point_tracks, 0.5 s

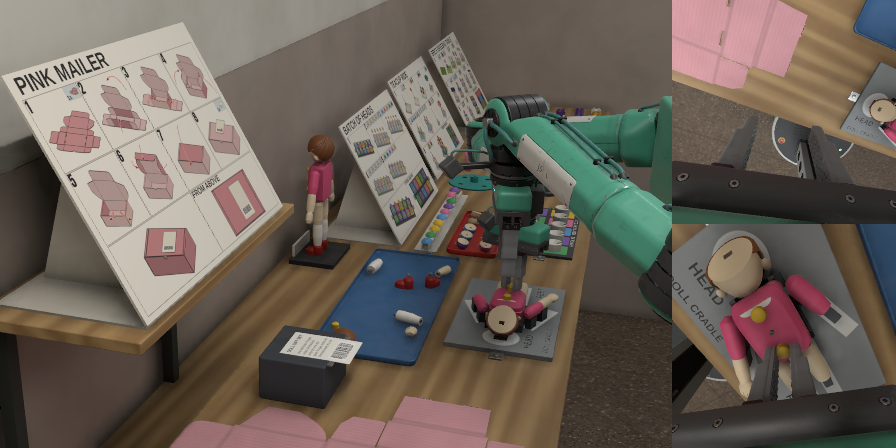R 326 108 1744, -2 94 35, -80 -23 56, 13. L 249 52 1374, -1 94 35, 11 -34 93, 54. Base. Camera 773, 1 -94 -34
0: (516.5, 220.7, 1.703)
1: (518.7, 283.7, 1.735)
2: (502.9, 279.2, 1.753)
10: (511.4, 180.3, 1.333)
11: (504.0, 249.4, 1.408)
12: (507.1, 268.4, 1.340)
base: (0.000, 0.000, 0.000)

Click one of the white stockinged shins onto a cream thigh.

0: (516.7, 220.8, 1.703)
1: (522.5, 284.9, 1.732)
2: (499.5, 278.2, 1.758)
10: (511.7, 179.9, 1.332)
11: (504.3, 249.1, 1.408)
12: (507.4, 268.1, 1.340)
